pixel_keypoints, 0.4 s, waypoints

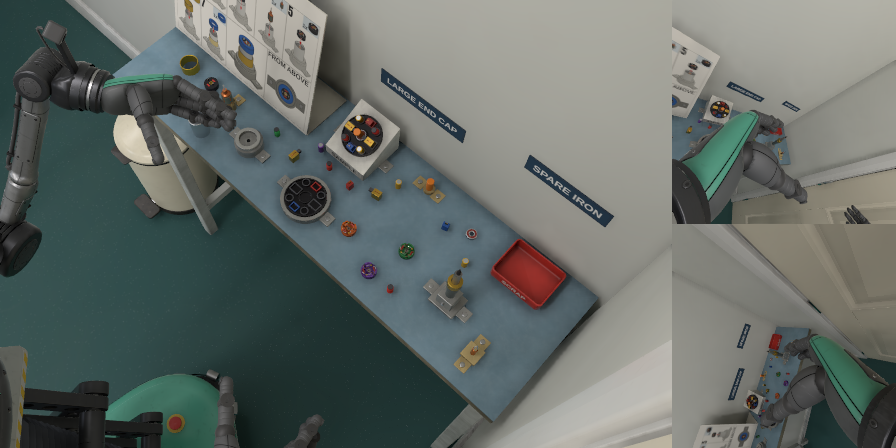R -77 214 772, 25 -77 58, 85 46 25, 96, tips 15 -12 123, 21 106 124, 4 106 125, -13 107 122, -28 104 102. L -192 -120 887, 65 74 -18, -72 53 -44, 96, tips 15 12 123, 21 -106 124, 4 -106 125, -13 -107 122, -28 -104 102. Base. Camera 1166, -3 -41 -91

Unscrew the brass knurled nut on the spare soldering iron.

R400893499 L305274500 B533510500
